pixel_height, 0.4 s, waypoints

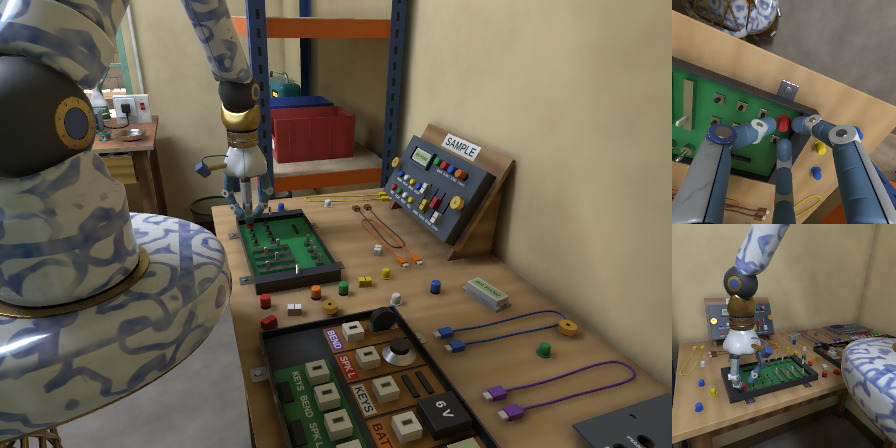R -179 379 839, 0 100 1, -17 -1 98, 21, tips 0 -19 146, 16 9 146, -16 9 146. Base. Camera 426, 1 43 90, 100 -1 0

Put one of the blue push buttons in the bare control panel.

R237190065499502500502t500499501i500500500m499501501 B500500500
